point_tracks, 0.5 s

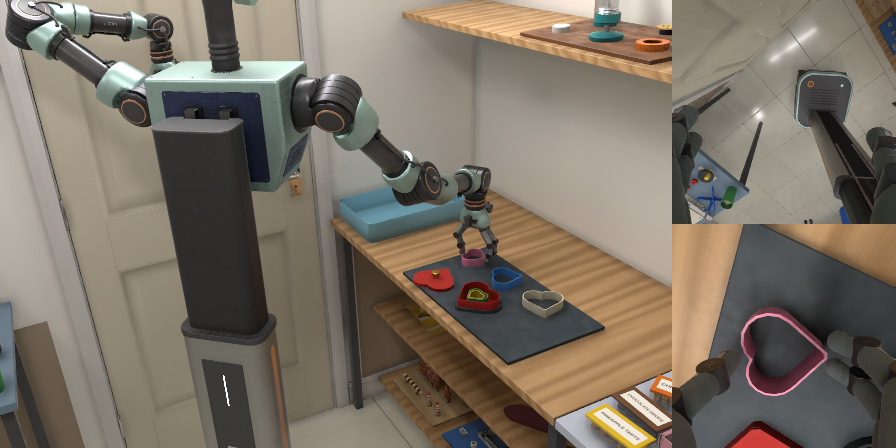R 406 84 2058, 9 90 43, 76 22 -62, 67, tips 0 -43 146, 12 42 147, -12 41 147. L -449 -301 1937, 7 90 43, 95 7 -32, 126, tips 0 75 145, 12 -74 147, -12 -74 147. Base. Camera 1852, -8 -90 -43
0: (474.1, 214.5, 2.007)
1: (461.2, 248.1, 2.085)
2: (487.4, 255.4, 2.032)
3: (0.000, -0.043, 0.146)
4: (0.012, 0.042, 0.147)
5: (-0.012, 0.041, 0.147)
10: (163.6, 70.1, 1.886)
11: (194.9, 114.2, 1.914)
12: (148.5, 113.0, 1.960)
13: (0.000, 0.075, 0.145)
14: (0.012, -0.074, 0.147)
15: (-0.012, -0.074, 0.147)
base: (0.000, 0.000, 0.000)

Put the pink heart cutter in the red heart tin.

0: (474.1, 215.3, 2.008)
1: (463.7, 249.4, 2.082)
2: (485.0, 255.5, 2.038)
3: (0.000, -0.033, 0.146)
4: (0.012, 0.032, 0.147)
5: (-0.012, 0.031, 0.147)
10: (163.5, 70.2, 1.885)
11: (194.8, 114.2, 1.913)
12: (148.3, 113.0, 1.959)
